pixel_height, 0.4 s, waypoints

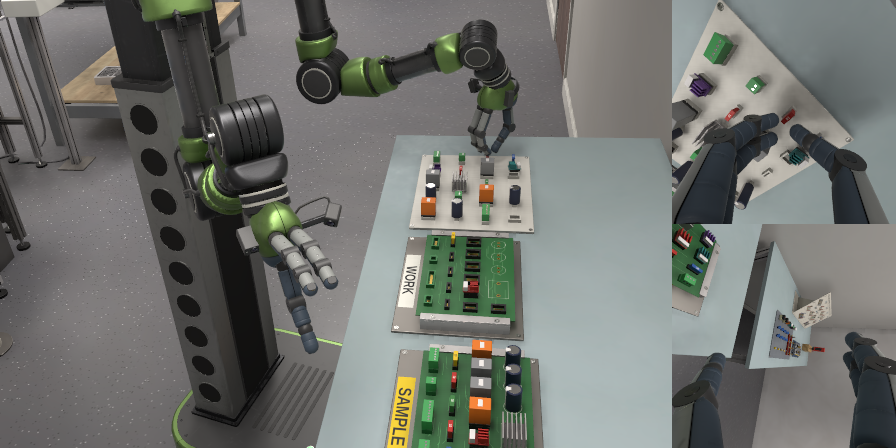R -67 529 636, 36 41 -84, 16 -91 -38, 126, tips 0 -75 146, 12 74 147, -12 74 147. L 275 741 1409, -13 99 -10, 87 16 46, 12, tips 0 15 146, 12 -14 147, -12 -14 146. Base. Camera 787, -4 54 84, 100 8 0

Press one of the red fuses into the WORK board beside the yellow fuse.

R312311257i500500500m500500500 L489154025500500500501t500500500i500500500m500500500
